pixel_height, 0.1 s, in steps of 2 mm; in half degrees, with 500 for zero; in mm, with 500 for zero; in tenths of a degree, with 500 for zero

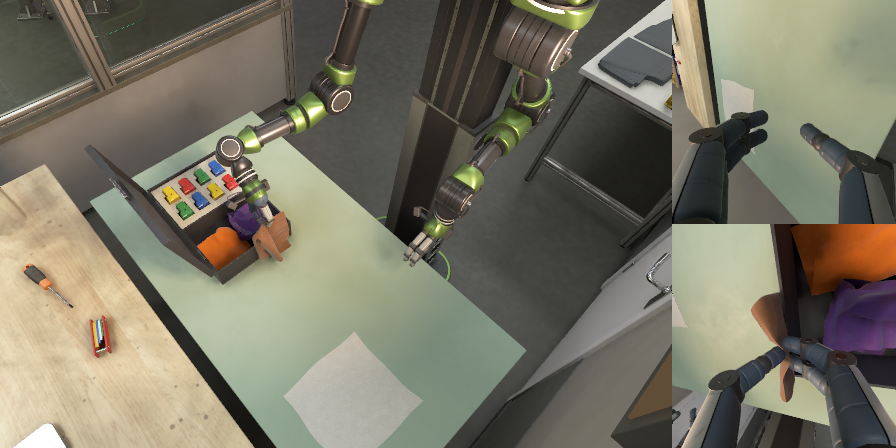R -173 1098 731, 22 95 -24, -60 32 73, 0, tips 0 -7 144, 12 7 145, -12 8 145. L 257 1107 623, -49 74 -46, 54 67 50, 35, tips 0 27 146, 12 -26 147, -12 -25 147. Base. Camera 2084, 2 83 55, 100 -3 0

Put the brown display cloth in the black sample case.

R262219488493502492501t500501499i500499500m500498499 L413257489500500500501t500500500i500501500m500500500 B500500500
